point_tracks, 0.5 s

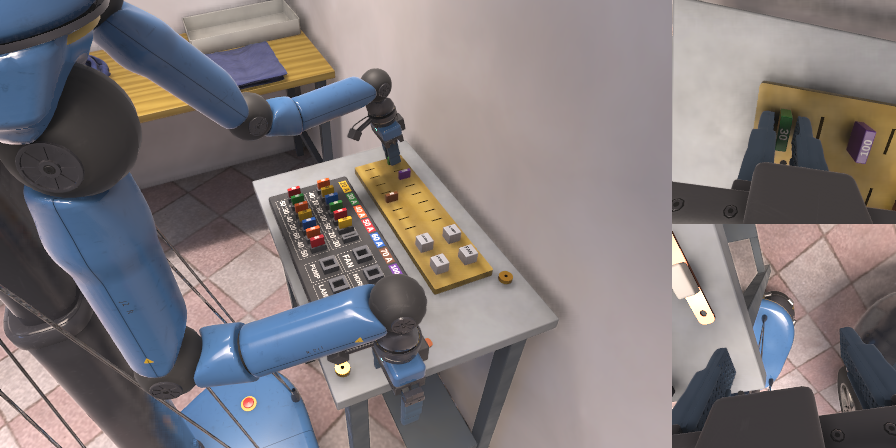R 97 265 788, 7 72 69, 34 63 -70, 94. L 151 -178 1290, 26 65 71, 34 63 -70, 18. Base. Camera 806, -7 -72 -69
0: (395.7, 345.4, 0.706)
1: (380.4, 357.4, 0.828)
2: (410.4, 418.2, 0.748)
10: (383.0, 119.7, 1.204)
11: (394.8, 159.8, 1.276)
12: (388.8, 152.0, 1.303)
base: (0.000, 0.000, 0.000)

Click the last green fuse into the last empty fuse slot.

0: (395.5, 345.5, 0.706)
1: (380.2, 357.4, 0.828)
2: (410.3, 418.3, 0.748)
10: (382.9, 120.0, 1.205)
11: (393.3, 158.4, 1.283)
12: (389.8, 153.9, 1.299)
